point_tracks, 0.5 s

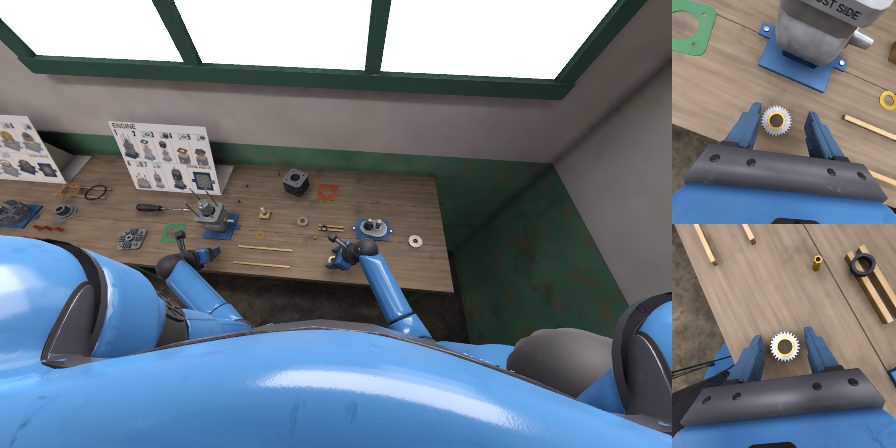R -15 137 887, -49 25 84, 38 -80 46, 56. L -504 109 885, -8 -8 99, 99 -12 7, 62. Base. Head 5 60. Camera 860, 0 -50 -87
0: (347.6, 253.6, 0.787)
1: (327.5, 266.2, 0.870)
2: (335.0, 249.5, 0.905)
10: (190.3, 257.7, 0.765)
11: (218.1, 249.2, 0.887)
12: (196.7, 251.8, 0.882)
base: (0.000, 0.000, 0.000)
head: (0.086, 1.047)

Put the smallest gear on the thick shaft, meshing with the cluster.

0: (347.5, 253.9, 0.790)
1: (329.5, 261.9, 0.882)
2: (333.0, 254.0, 0.899)
head: (0.086, 1.045)
